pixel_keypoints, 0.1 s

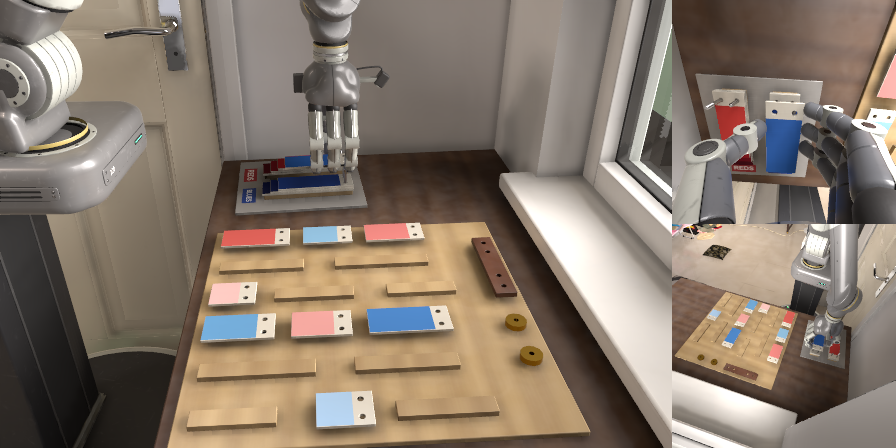R -8 -129 1148, 1 86 51, 9 51 -86, 46, tips 0 -36 176, 30 34 178, 0 34 178, -30 34 178. Camera 548, -2 -87 -50

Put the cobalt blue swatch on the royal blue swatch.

R494306504493391498495408509t500504499i500498499m500498500r500497499
